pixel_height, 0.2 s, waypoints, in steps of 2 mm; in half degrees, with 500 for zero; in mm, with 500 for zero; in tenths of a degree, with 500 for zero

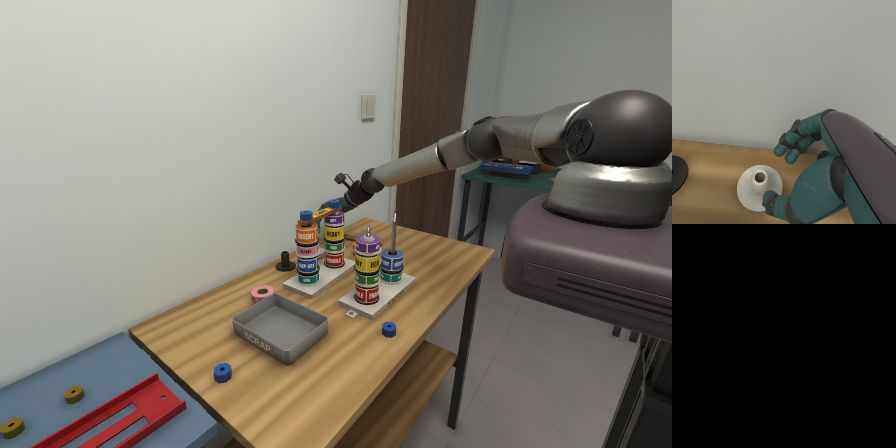R -48 414 1040, -39 87 -30, -61 0 79, 38, tips 15 21 124, 24 73 126, 6 73 125, -10 40 66, -22 39 59. Base. Camera 1283, 0 35 94, 100 0 0

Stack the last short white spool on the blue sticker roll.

R317237424500500500490t500505500i500494500m500495500r499500500l500500500
